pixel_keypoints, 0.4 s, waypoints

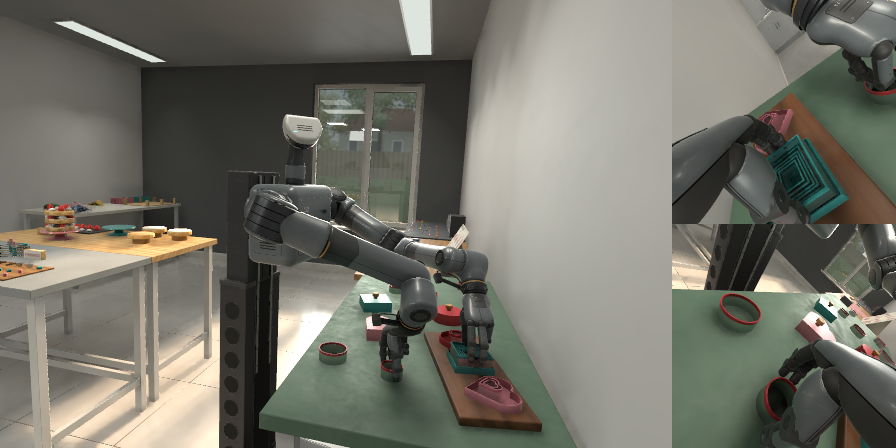R 135 340 945, -5 99 13, -12 -13 98, 64, tips 17 6 123, 27 88 125, 6 87 125, -13 40 66. L 337 312 980, -3 99 12, 6 -12 99, 76, tips 17 -1 124, 28 -94 125, 6 -94 125, -14 -43 56. Base. Camera 481, 5 -99 -13

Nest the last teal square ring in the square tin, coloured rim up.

R558637501559723497550695504t500500500i500500500m500500500r500500501 L636620501627678494637700509t502481500i499510501m500510500r500500500 B500500500
